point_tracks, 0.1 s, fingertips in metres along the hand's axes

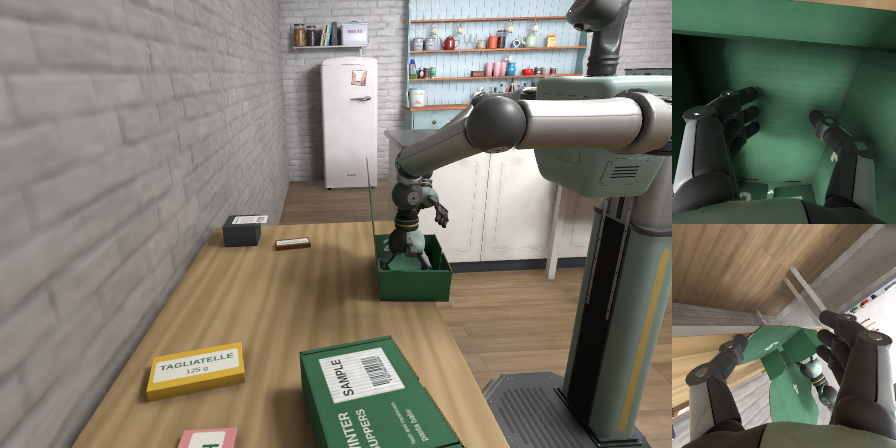R 313 4 1443, -3 85 -52, 76 -32 -57, 83, tips 0 -53 145, 23 47 147, 0 47 147, -23 47 147. L 185 147 1120, 4 94 34, -100 2 6, 58, tips 0 39 144, 23 -37 146, 0 -37 146, -23 -37 146. Base. Camera 541, -3 -94 -34
0: (423.8, 195.4, 1.506)
1: (413.7, 228.9, 1.472)
2: (440.2, 219.3, 1.414)
3 thumb: (0.000, -0.053, 0.145)
4 index: (0.023, 0.047, 0.147)
5 middle: (0.000, 0.047, 0.147)
6 ring: (-0.023, 0.047, 0.147)
10: (405.5, 236.4, 1.080)
11: (389.8, 278.6, 1.123)
12: (419.5, 278.3, 1.118)
13 thumb: (0.000, 0.039, 0.144)
14 index: (0.023, -0.037, 0.146)
15 middle: (0.000, -0.037, 0.146)
16 ring: (-0.023, -0.037, 0.146)
base: (0.000, 0.000, 0.000)

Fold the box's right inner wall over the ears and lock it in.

0: (424.3, 202.6, 1.511)
1: (414.7, 236.1, 1.476)
2: (440.3, 226.7, 1.418)
3 thumb: (0.000, -0.050, 0.145)
4 index: (0.023, 0.048, 0.147)
10: (406.1, 238.5, 1.081)
11: (390.5, 280.5, 1.124)
12: (419.2, 280.5, 1.119)
13 thumb: (0.000, 0.038, 0.145)
14 index: (0.023, -0.040, 0.147)
15 middle: (0.000, -0.036, 0.147)
16 ring: (-0.023, -0.038, 0.146)
base: (0.000, 0.000, 0.001)
